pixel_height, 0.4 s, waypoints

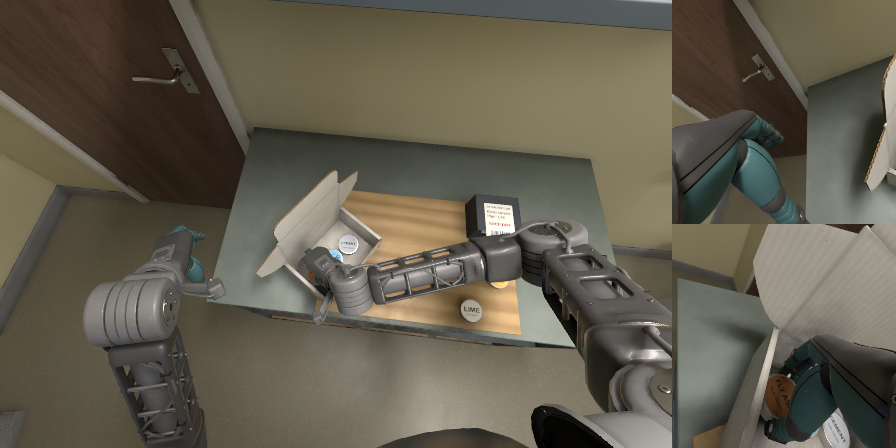R -46 754 161, 0 100 0, -61 0 79, 51, tips 15 12 124, 24 78 126, 6 77 125, -10 43 56. L -253 542 133, 0 100 0, 36 0 -93, 96, tips 15 12 123, 21 -106 124, 4 -106 125, -13 -107 122. Base. Camera 816, 0 93 37, 100 0 0

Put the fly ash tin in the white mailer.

R318274029500500500486t501515498i499492498m501492498r500500500 L202263274 B500500500
